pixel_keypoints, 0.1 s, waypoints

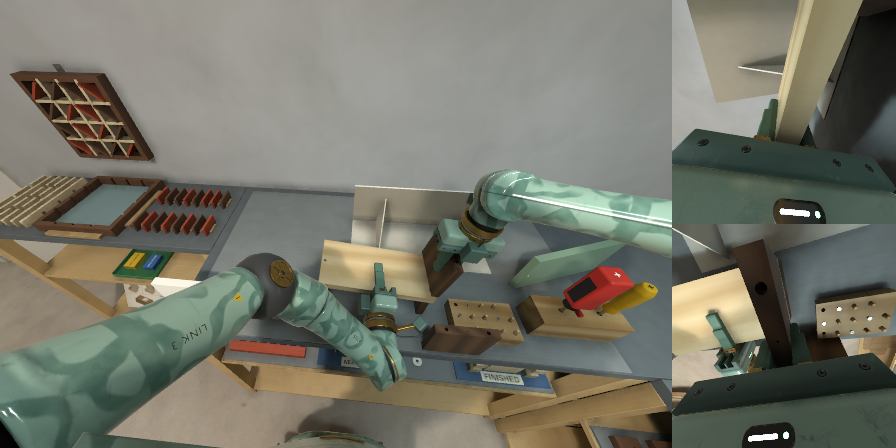R 242 94 539, -15 68 72, 99 16 6, 18. L 103 118 608, 7 -72 69, -15 68 72, 18. Base. Head 5 46. Camera 626, 0 -70 -72

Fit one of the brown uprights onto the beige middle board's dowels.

R633515519600565516608567514 L543638498539571489541565509 B500500500 E498500
